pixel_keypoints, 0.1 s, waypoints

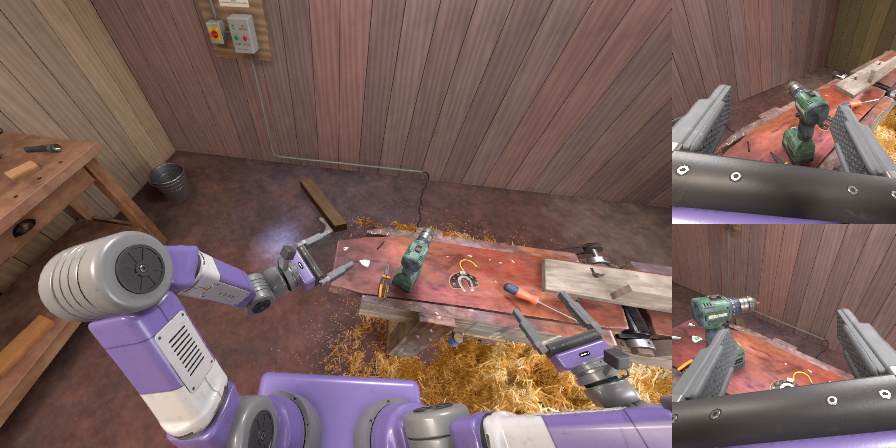R 469 189 596, -22 -72 66, 89 -42 -16, 94. L 3 69 676, 83 -40 40, 55 73 -41, 94. Camera 1709, 0 -62 -78

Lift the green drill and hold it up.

R738710536 L460577530
